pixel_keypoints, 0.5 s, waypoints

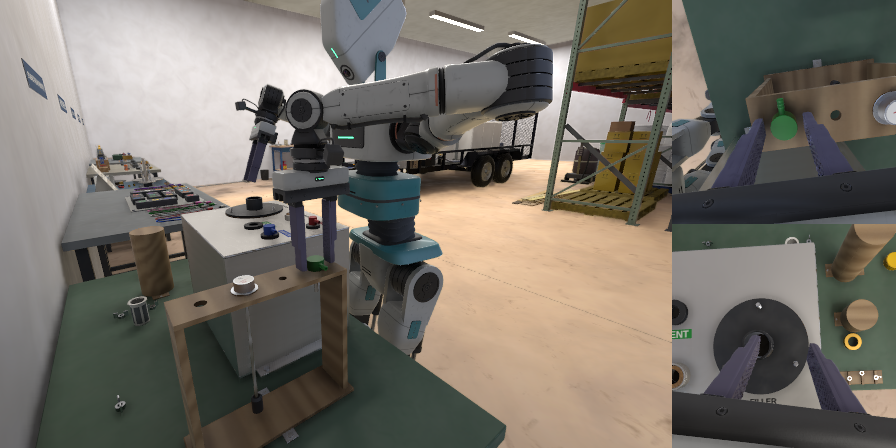R -268 -145 971, -27 96 4, -43 -16 89, 62. L -38 65 577, 2 96 28, -81 18 -56, 49. Base. Camera 522, -2 -96 -28

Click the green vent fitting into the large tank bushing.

R424374500 L476446493473544518483540471 B500500500
